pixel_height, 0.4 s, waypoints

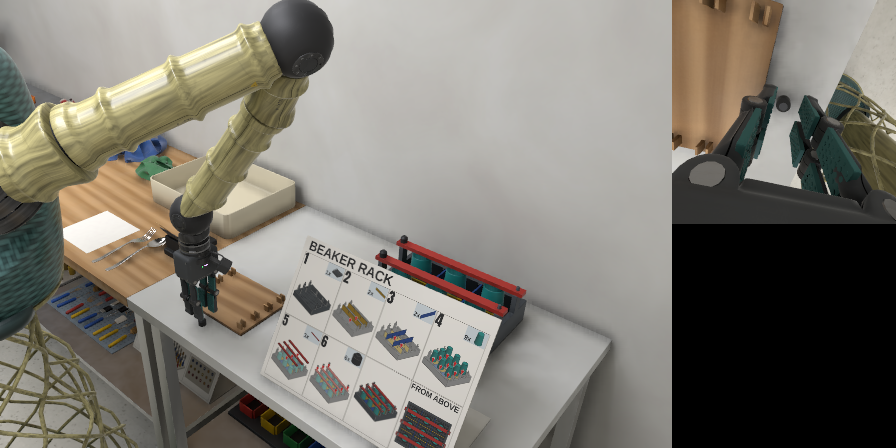R -282 871 1138, 0 100 0, -65 0 -76, 26. Camera 926, 1 50 87, 100 -2 0

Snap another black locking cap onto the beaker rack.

R201316022
